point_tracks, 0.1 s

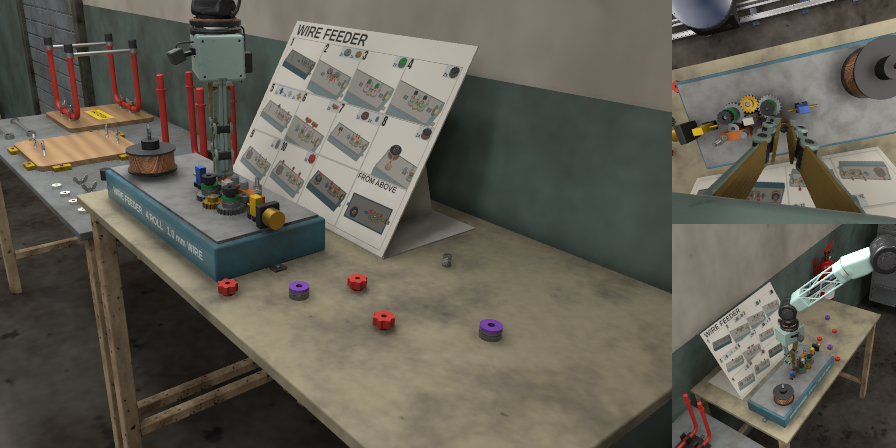R -216 -117 1225, -2 93 38, -31 -36 88, 13. Base. Camera 1308, 1 -92 -38
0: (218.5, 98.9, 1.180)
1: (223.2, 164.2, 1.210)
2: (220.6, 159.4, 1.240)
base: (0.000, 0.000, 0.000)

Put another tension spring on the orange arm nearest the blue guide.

0: (218.0, 99.5, 1.179)
1: (222.7, 163.8, 1.216)
2: (221.1, 160.8, 1.234)
